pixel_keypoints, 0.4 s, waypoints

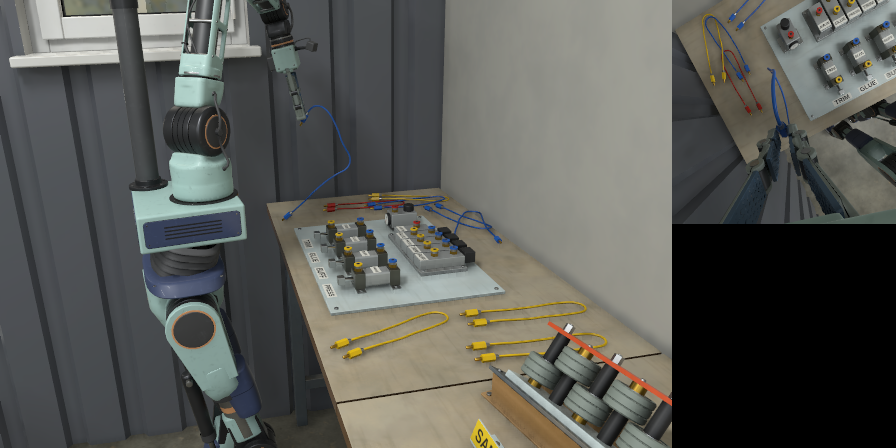R -100 -315 1738, 24 92 32, -3 34 -94, 13. Base. Camera 1454, -3 -94 -33

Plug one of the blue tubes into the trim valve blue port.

R444240477472293467471294474
